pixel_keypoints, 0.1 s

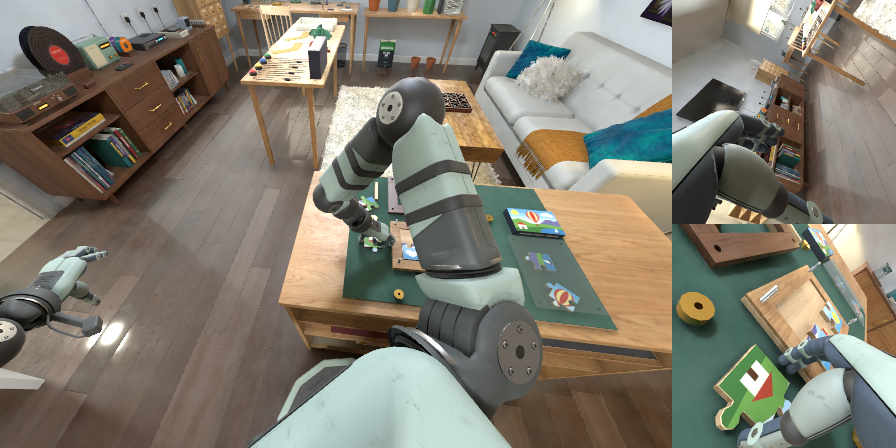R 117 56 685, 0 61 79, 100 4 -3, 69, tips 13 -2 105, 20 80 106, 6 80 105, -8 34 55. L -499 111 468, -28 28 92, 15 96 -25, 81, tips 13 10 103, 18 -89 104, 3 -89 105, -11 -90 102. Base. Head -34 52. Camera 600, 0 -61 -79

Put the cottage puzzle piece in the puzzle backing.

R543490504524526503551528504t500501500i500500500m500500500r500500499 L210570500260615500265542500 B500500500
